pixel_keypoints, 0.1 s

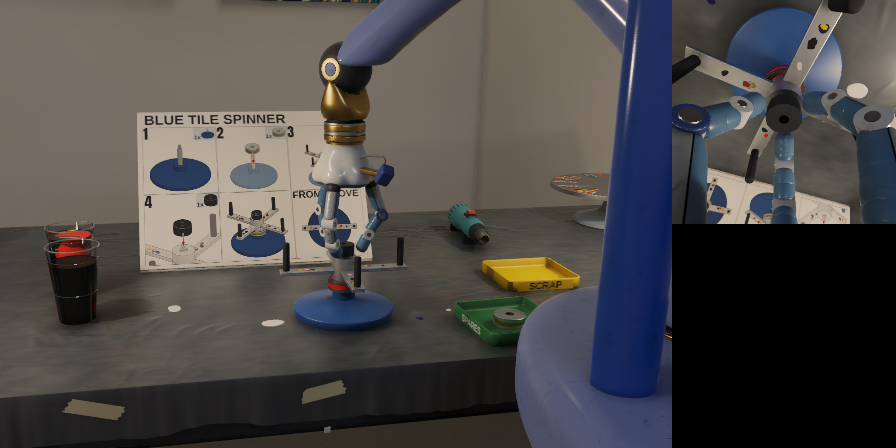R 11 28 1064, -1 97 25, -99 2 -12, 36, tips 0 -26 147, 22 13 147, -23 14 147. Base. Camera 395, 1 -97 -24

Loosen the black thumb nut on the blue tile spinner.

R508406500525529487490523513t500501500i500501500m500500500 B500500500
